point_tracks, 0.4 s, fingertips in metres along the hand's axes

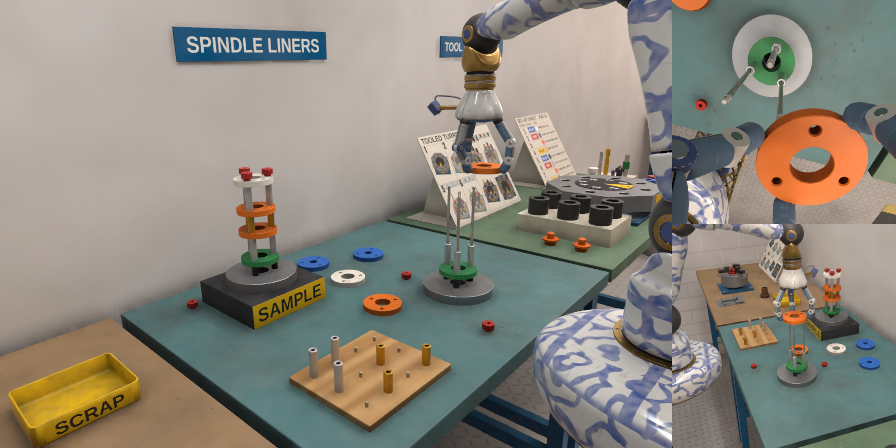R 287 -121 1020, 4 96 29, 84 -19 51, 70, tips 0 -24 146, 45 27 148, -46 27 148. Base. Camera 1289, -4 -96 -29
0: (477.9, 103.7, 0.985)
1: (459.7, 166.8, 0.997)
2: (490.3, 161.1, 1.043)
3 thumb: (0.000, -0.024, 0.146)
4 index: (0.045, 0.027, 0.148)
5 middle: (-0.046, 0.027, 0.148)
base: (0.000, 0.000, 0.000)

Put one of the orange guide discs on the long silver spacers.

0: (459.6, 95.4, 0.970)
1: (440.5, 158.3, 0.994)
2: (474.1, 155.4, 1.014)
3 thumb: (0.000, -0.022, 0.146)
4 index: (0.038, 0.026, 0.148)
5 middle: (-0.038, 0.025, 0.148)
